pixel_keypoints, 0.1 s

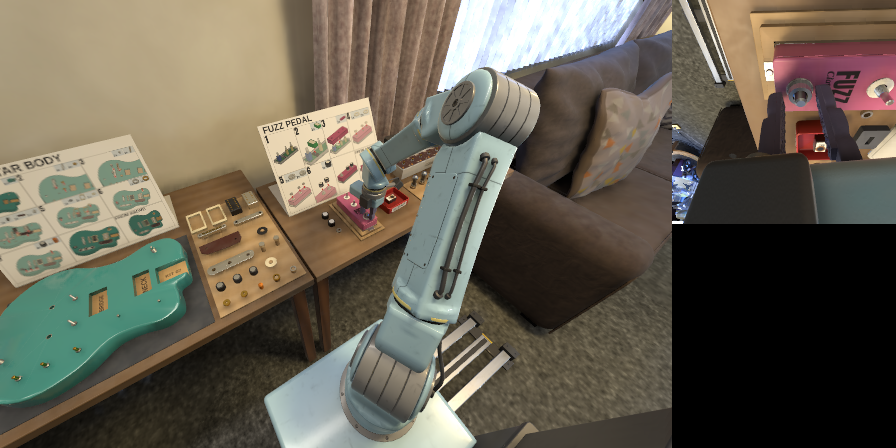R 107 -28 815, 0 69 72, -69 -52 50, 26. Camera 1446, 0 -68 -73

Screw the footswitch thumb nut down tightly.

R536438503536486512530481494
